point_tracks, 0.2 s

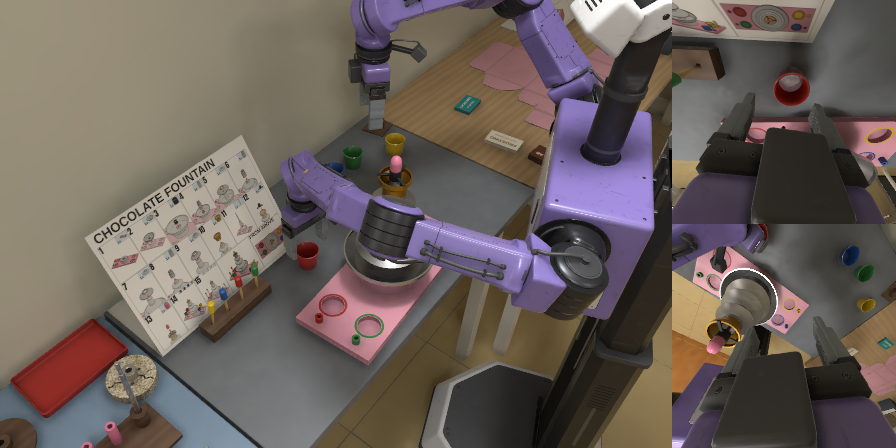R 72 -232 1269, 0 72 70, -17 -69 71, 78. L -68 44 1416, 1 72 70, 73 -48 48, 78. Base. Camera 1116, 0 -71 -71
0: (372.1, 57.3, 1.185)
1: (375.0, 123.9, 1.234)
2: (365.1, 97.0, 1.303)
10: (302.9, 203.4, 1.332)
11: (321.5, 231.7, 1.439)
12: (289.0, 253.0, 1.392)
base: (0.000, 0.000, 0.000)

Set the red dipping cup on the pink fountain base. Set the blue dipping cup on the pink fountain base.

0: (362.2, 68.4, 1.253)
1: (365.3, 131.0, 1.303)
2: (356.4, 105.0, 1.372)
10: (303.4, 204.1, 1.353)
11: (322.0, 232.2, 1.459)
12: (288.5, 251.9, 1.415)
base: (0.000, 0.000, 0.001)
